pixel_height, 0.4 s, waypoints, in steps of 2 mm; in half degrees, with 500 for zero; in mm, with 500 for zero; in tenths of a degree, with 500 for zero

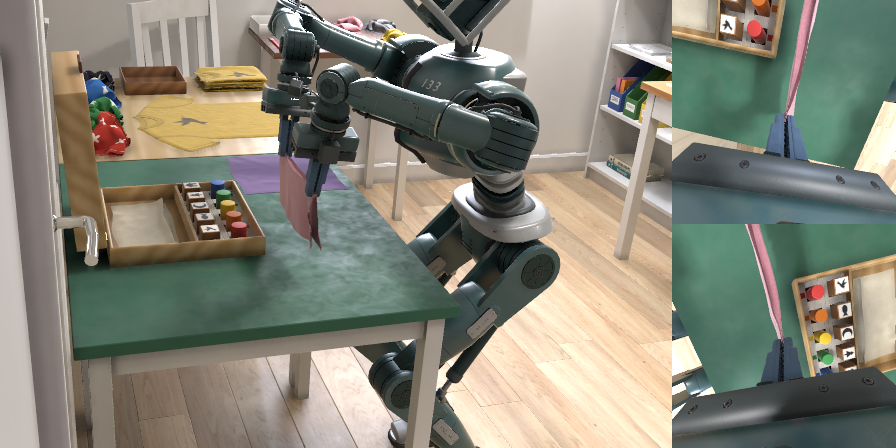R -67 586 1660, -7 98 -21, -95 -13 -29, 3. L -6 586 1460, -16 98 13, 95 12 28, 3. Base. Camera 1525, 2 41 91, 100 -6 0

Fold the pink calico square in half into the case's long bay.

R252141471498500510497 L276178471497500511497 B500500500
